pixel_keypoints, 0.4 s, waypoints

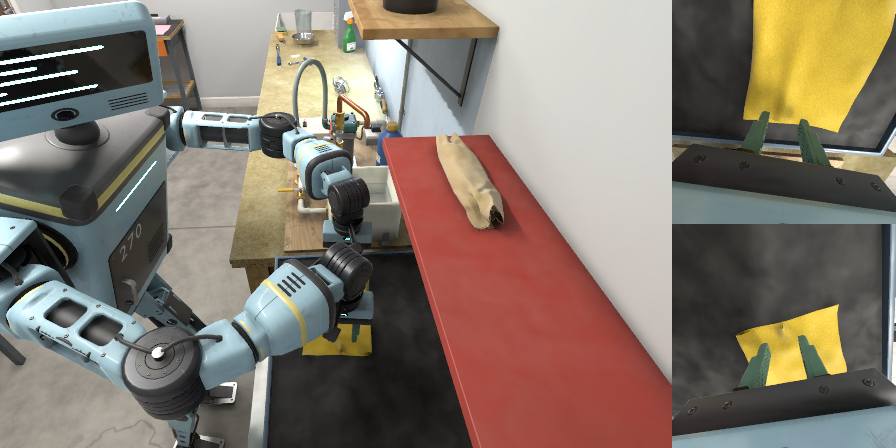R 13 232 805, -2 74 67, -100 -5 2, 40. L 26 97 954, 0 75 66, -100 -4 4, 40. Base. Camera 746, 0 -74 -67

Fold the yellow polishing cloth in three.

R500603501513657501485655501 L505504487492558488517560487 B500500500
